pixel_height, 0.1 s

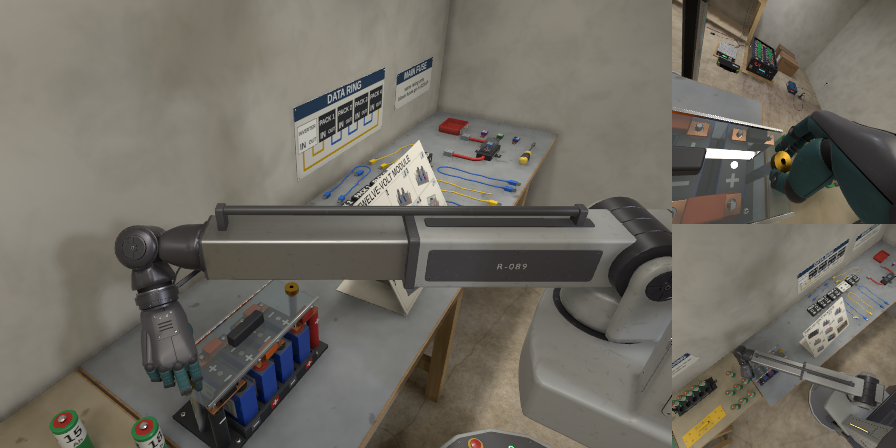R -242 612 465, 1 100 1, 42 0 -91, 22, tips 15 28 121, 23 65 122, 6 66 122, -8 30 74, -17 31 65. Base. Camera 762, 0 55 83, 100 0 0

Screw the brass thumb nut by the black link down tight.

R190378150500550500485t504528488i498487496m500485493r500499496l501499496 B500500500
